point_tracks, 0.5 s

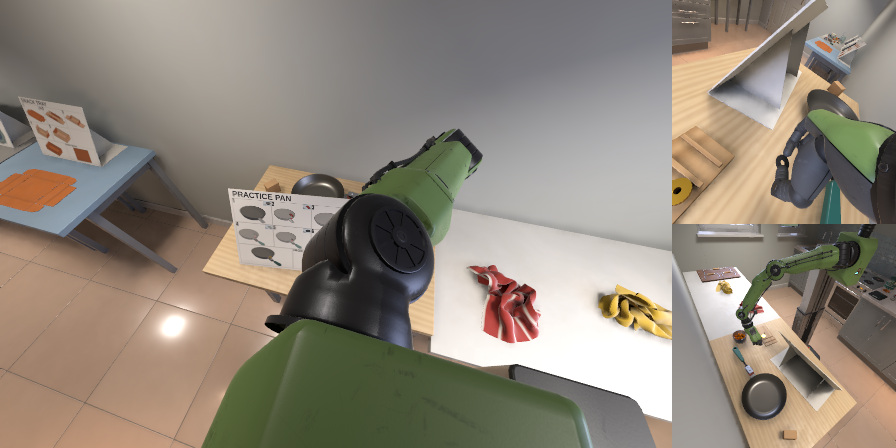R 184 -28 879, 8 65 76, -99 -6 16, 7, tips 18 31 107, 18 61 108, 7 45 64, -10 42 57. Base. Head -74 56. Camera 805, 0 -56 -83
0: (384.6, 192.9, 0.788)
1: (385.5, 216.1, 0.877)
2: (378.4, 215.7, 0.881)
3: (0.018, 0.031, 0.107)
4: (0.018, 0.061, 0.108)
5: (0.007, 0.045, 0.064)
6: (-0.010, 0.042, 0.057)
base: (0.000, 0.000, 0.000)
head: (-1.300, 0.970)

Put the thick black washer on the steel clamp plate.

0: (382.5, 190.1, 0.791)
1: (382.9, 213.4, 0.880)
2: (377.8, 213.1, 0.883)
3: (0.018, 0.033, 0.105)
4: (0.019, 0.057, 0.106)
